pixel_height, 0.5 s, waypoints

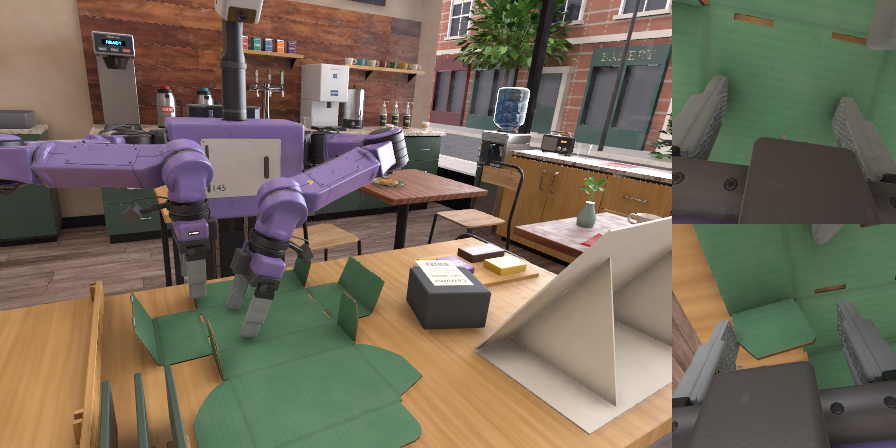R -247 341 666, 0 100 1, 47 1 -88, 84. L -147 382 618, -31 94 -17, -46 0 89, 89. Base. Camera 401, 2 31 95, 100 -5 0

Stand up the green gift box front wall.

R196281080499501500498 L242319007501500499501 B500500500
